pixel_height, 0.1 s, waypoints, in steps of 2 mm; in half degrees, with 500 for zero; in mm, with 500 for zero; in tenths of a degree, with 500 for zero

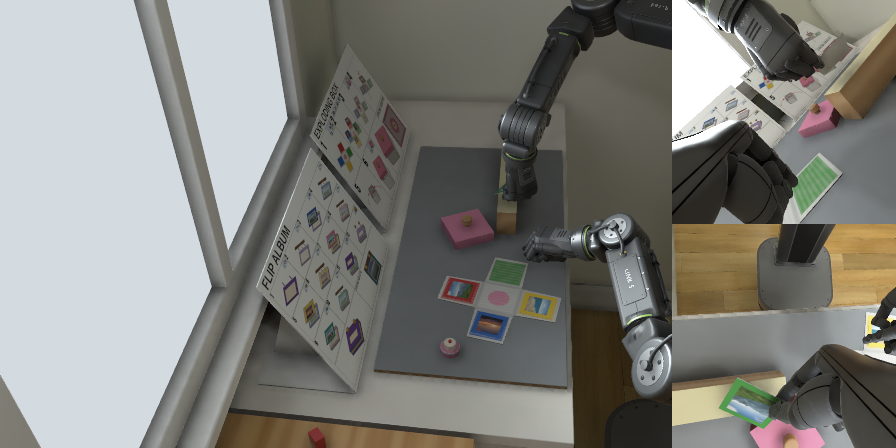R 257 1020 1326, -33 70 63, 40 71 -58, 0, tips 12 36 105, 14 45 106, 6 37 55, -8 35 49, -18 34 45. L 282 1075 1166, -34 91 21, 77 41 -49, 0, tips 17 -37 67, 15 -41 105, 5 -37 63, -9 -34 55, -19 -32 50. Base. Camera 1901, -6 63 77, 100 10 0

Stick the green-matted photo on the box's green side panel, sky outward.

R499235421504583500500t502507498i501494497m500500500r500500500l501499500 L535258413500500500500t501500501i500501500m500500500r500501501l500500501 B500500500
